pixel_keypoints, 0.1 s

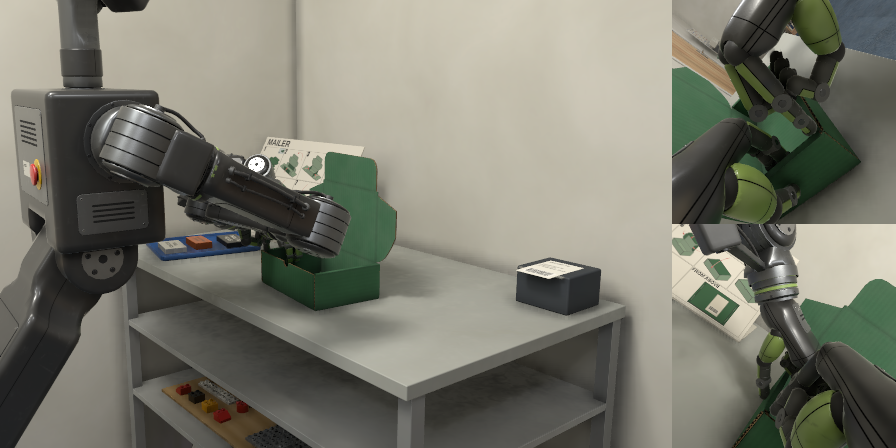R -147 47 1535, 27 77 58, 61 -60 52, 0, tips 21 44 80, 18 44 123, 6 43 74, -10 41 67, -22 39 60. L -102 74 1583, 19 97 13, -50 -2 86, 5, tips 17 -38 123, 24 -58 125, 7 -58 124, -10 -43 56, -22 -42 51. Base. Camera 442, 0 -98 -20

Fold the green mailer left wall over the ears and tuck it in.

R413455495427526494434518495t500500500i503489495m500500500r500500500l500500500 L443470500452548498456549502t503491497i499503499m500505498r500500500l500500500 B500500500
